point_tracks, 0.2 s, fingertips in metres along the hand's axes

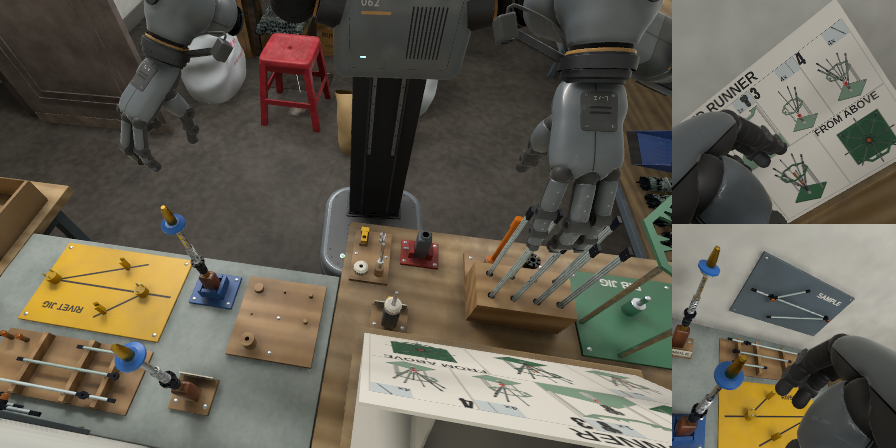R -273 -126 611, 1 58 81, -68 60 -42, 60, tips 16 8 124, 27 85 124, 6 85 124, -13 40 66. L 239 -29 444, 1 58 82, 8 -81 57, 96, tips 17 13 122, 29 -106 123, 6 -107 125, -18 -107 121. Base. Camera 778, -1 -58 -82
0: (138.1, 82.5, 0.513)
1: (190.9, 134.9, 0.628)
2: (149.0, 160.0, 0.594)
3 thumb: (0.016, 0.008, 0.124)
4 index: (0.027, 0.085, 0.124)
5 middle: (0.006, 0.085, 0.124)
6 ring: (-0.013, 0.040, 0.066)
10: (588.3, 118.2, 0.346)
11: (523.2, 164.0, 0.477)
12: (545.6, 239.2, 0.411)
13 thumb: (0.017, 0.013, 0.122)
14 index: (0.029, -0.106, 0.123)
15 middle: (0.006, -0.107, 0.125)
16 ring: (-0.018, -0.107, 0.121)
base: (0.000, 0.000, 0.000)

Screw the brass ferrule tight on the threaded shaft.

0: (137.4, 83.2, 0.513)
1: (190.5, 135.6, 0.628)
2: (148.7, 160.5, 0.594)
5 middle: (0.006, 0.084, 0.124)
10: (587.8, 118.7, 0.346)
11: (522.9, 164.4, 0.477)
12: (545.3, 239.7, 0.410)
